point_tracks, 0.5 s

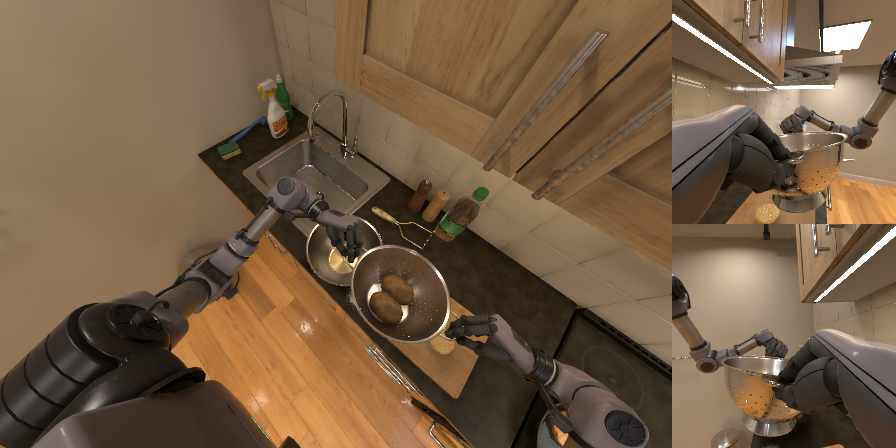R 256 243 492, -84 15 52, -23 -97 -10, 0, tips 14 47 123, 21 51 126, 5 46 124, -12 43 56, -28 40 51. L 36 87 579, 29 95 7, -82 21 53, 0, tips 14 -45 122, 21 -50 125, 5 -47 124, -12 -43 56, -28 -40 51. Base. Camera 1732, 0 -48 -88
0: (521.2, 340.7, 0.429)
1: (452.3, 338.0, 0.493)
2: (450.7, 329.6, 0.491)
3: (0.014, 0.047, 0.123)
4: (0.021, 0.051, 0.126)
5: (0.005, 0.046, 0.124)
6: (-0.012, 0.043, 0.056)
7: (-0.028, 0.040, 0.051)
10: (335.5, 212.0, 0.570)
11: (345.8, 257.0, 0.584)
12: (352.4, 255.9, 0.574)
13: (0.014, -0.045, 0.122)
14: (0.021, -0.050, 0.125)
15: (0.005, -0.047, 0.124)
16: (-0.012, -0.043, 0.056)
17: (-0.028, -0.040, 0.051)
base: (0.000, 0.000, 0.000)

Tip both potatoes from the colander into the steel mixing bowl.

0: (521.9, 340.6, 0.429)
1: (452.9, 337.9, 0.492)
2: (451.3, 329.5, 0.490)
3: (0.021, 0.079, 0.103)
4: (0.019, 0.031, 0.116)
5: (0.005, 0.031, 0.114)
7: (-0.027, 0.040, 0.051)
10: (335.7, 211.8, 0.570)
11: (346.0, 256.8, 0.584)
12: (352.6, 255.8, 0.573)
13: (0.021, -0.077, 0.104)
14: (0.019, -0.029, 0.115)
15: (0.005, -0.032, 0.114)
16: (-0.012, -0.042, 0.057)
base: (-0.051, 0.120, 0.049)
